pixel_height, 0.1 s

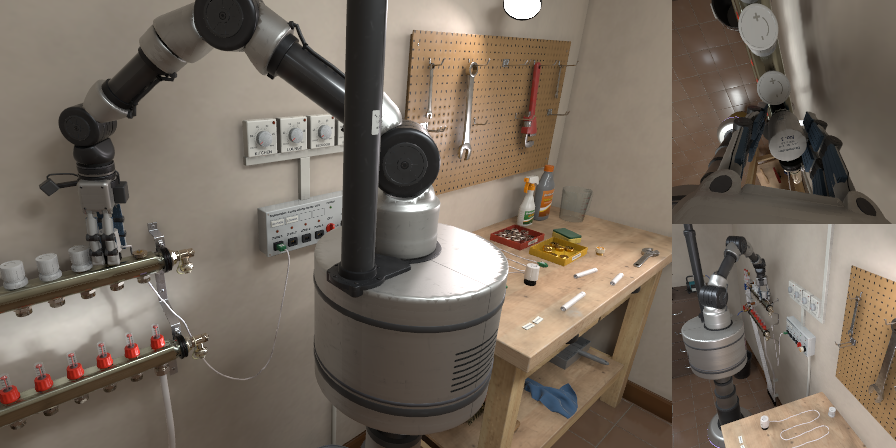R -461 373 817, -7 99 9, -21 -10 97, 53. Camera 689, 1 36 93, 100 -2 0

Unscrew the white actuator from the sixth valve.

R109252305503500503500
